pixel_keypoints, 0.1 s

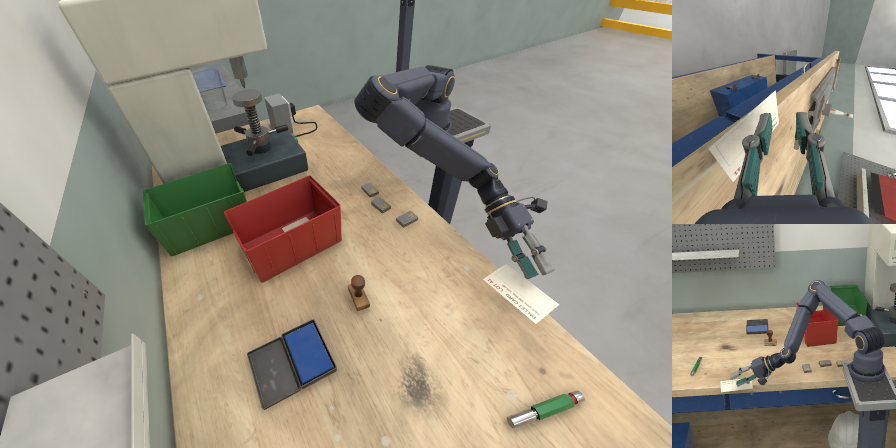R 416 92 634, 36 89 -27, 17 -35 -92, 30. Camera 596, -7 -70 -71

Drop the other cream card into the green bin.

R675489539697566510711557522
